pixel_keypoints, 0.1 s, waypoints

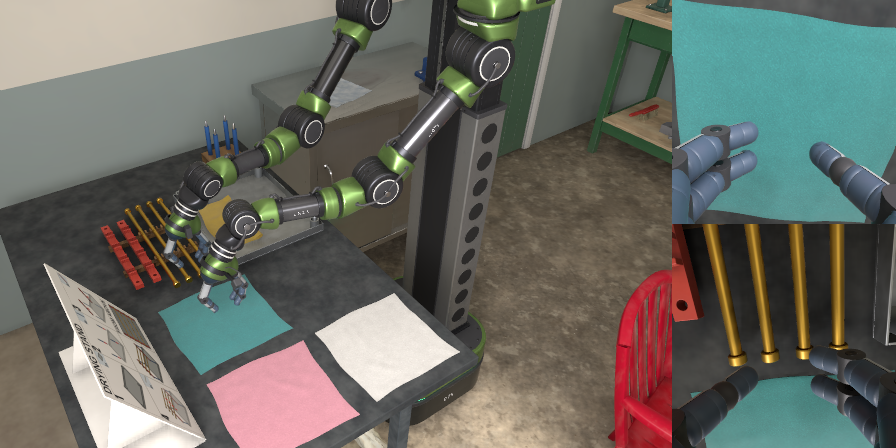R -389 93 1588, 0 79 61, 84 -33 43, 37, tips 0 -27 145, 12 26 147, -12 26 147. L -272 191 1462, 0 79 61, -81 36 -47, 37, tips 0 27 145, 12 -27 147, -12 -27 147. Base. Camera 1918, 0 -80 -61

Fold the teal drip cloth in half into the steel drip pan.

R347497500343558499365544501t500500500i500501500m500500500 L383561500379622501398609499t500500500i500500500m500500499 B501573501
